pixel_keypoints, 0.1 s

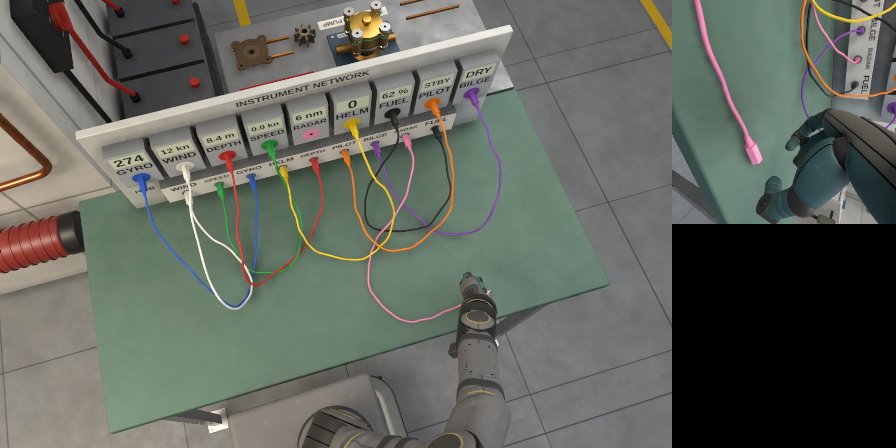R 311 149 1154, 62 20 76, -35 -80 49, 21, tips 13 16 90, 13 63 91, 5 36 62. Base. Camera 1181, -1 -37 -93

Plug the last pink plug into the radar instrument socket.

R620601518650615519641589517t500500500i500500500m500500500 B500500500
